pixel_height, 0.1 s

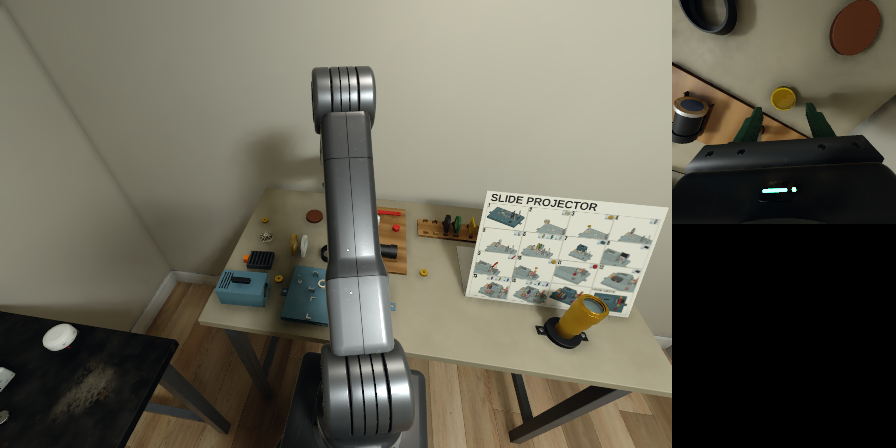R 54 689 746, 0 100 -1, -50 1 87, 62. Base. Camera 751, 0 70 71, 100 0 0

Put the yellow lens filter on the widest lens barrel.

R351216045500500500500 B500500500
